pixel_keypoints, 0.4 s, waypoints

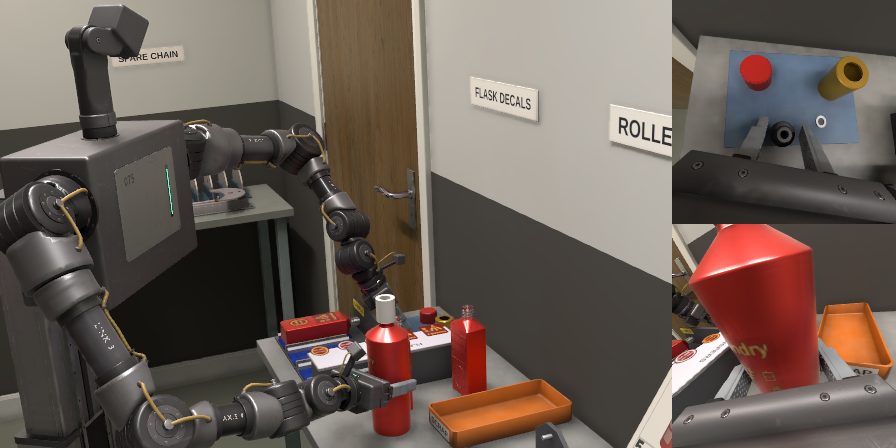R 111 301 1671, 72 -4 70, 69 16 -70, 77. L 164 239 2100, 57 77 29, 13 27 -95, 44. Base. Camera 1738, -7 -96 -28

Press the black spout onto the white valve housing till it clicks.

R513745500539720499574739502 L538590500566647510565643490
